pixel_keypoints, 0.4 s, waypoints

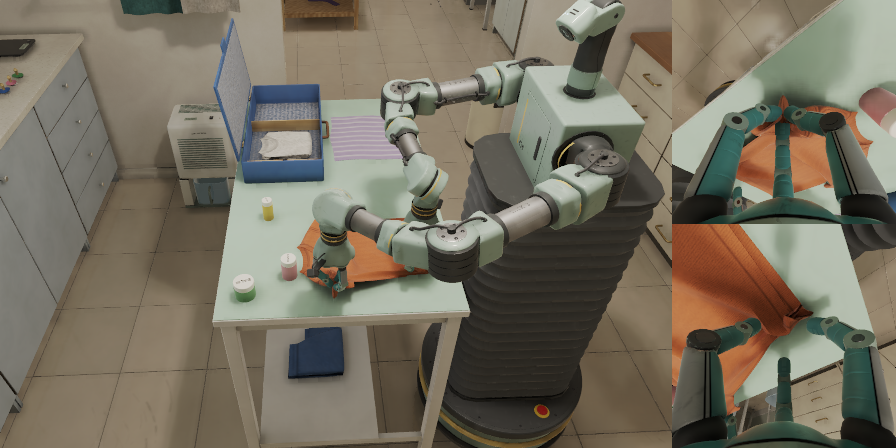R 206 84 1357, 1 75 66, 47 58 -67, 59, tips 0 -38 147, 33 19 147, -33 19 147. L -4 141 1295, 1 74 67, -100 -1 2, 3, tips 0 9 145, 9 -6 145, -7 -6 143. Base. Camera 1855, -1 -75 -66

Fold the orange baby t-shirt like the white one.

R585495500t500500500i500500500m500500501 L497533523487584522507585522t500473480i469519470m528519474 B500500500
